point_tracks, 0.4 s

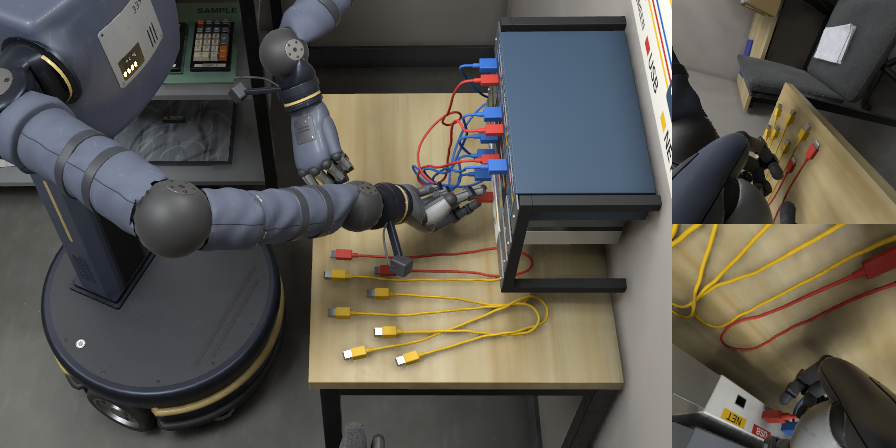R 214 -39 1570, 93 -34 16, -2 38 93, 21, tips 15 22 125, 15 72 126, 6 43 72, -10 40 64, -21 39 57. L 3 -66 1601, 52 50 69, 8 -83 55, 13, tips 18 -27 106, 18 -67 107, 6 -44 74, -10 -40 66, -21 -39 59. Camera 1394, -3 -55 -84
0: (402.9, 224.1, 1.552)
1: (476.3, 192.0, 1.551)
2: (472.4, 202.7, 1.590)
3: (0.015, 0.022, 0.125)
4: (0.015, 0.072, 0.126)
5: (0.006, 0.043, 0.072)
6: (-0.010, 0.040, 0.064)
7: (-0.021, 0.039, 0.057)
10: (294.8, 138.1, 1.519)
11: (337.5, 172.5, 1.611)
12: (335.8, 189.6, 1.592)
13: (0.018, -0.027, 0.106)
14: (0.018, -0.067, 0.107)
15: (0.006, -0.044, 0.074)
16: (-0.010, -0.040, 0.066)
17: (-0.021, -0.039, 0.059)

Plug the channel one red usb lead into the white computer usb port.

0: (386.0, 228.4, 1.550)
1: (457.8, 191.8, 1.548)
2: (454.6, 204.6, 1.591)
3: (0.015, 0.018, 0.124)
4: (0.015, 0.075, 0.125)
5: (0.006, 0.043, 0.076)
6: (-0.010, 0.040, 0.067)
7: (-0.021, 0.039, 0.059)
10: (294.9, 138.3, 1.519)
11: (337.6, 172.7, 1.611)
12: (335.9, 189.8, 1.592)
15: (0.006, -0.044, 0.073)
16: (-0.010, -0.041, 0.066)
